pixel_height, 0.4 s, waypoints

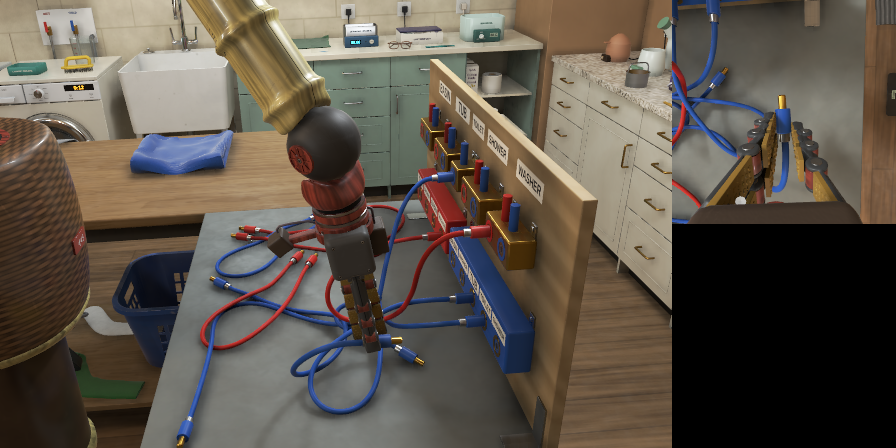R 27 491 678, 17 98 9, 9 8 -99, 16. Base. Camera 664, -2 44 90, 100 4 0

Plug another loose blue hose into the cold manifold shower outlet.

R443340123502502493484 B500500500
